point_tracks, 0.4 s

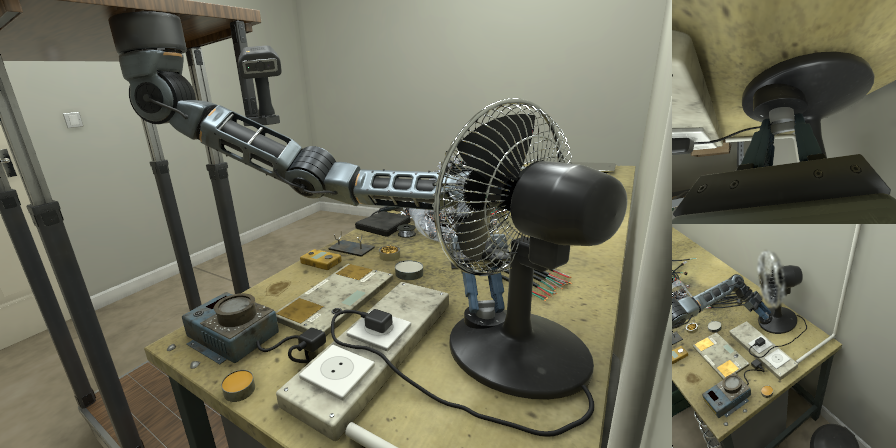R 261 140 643, -2 90 -43, 99 -5 -15, 31. Camera 1165, -10 -94 -32
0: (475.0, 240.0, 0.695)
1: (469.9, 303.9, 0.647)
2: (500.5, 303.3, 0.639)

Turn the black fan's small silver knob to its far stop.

0: (475.5, 240.0, 0.694)
1: (472.0, 303.9, 0.646)
2: (498.9, 303.4, 0.639)
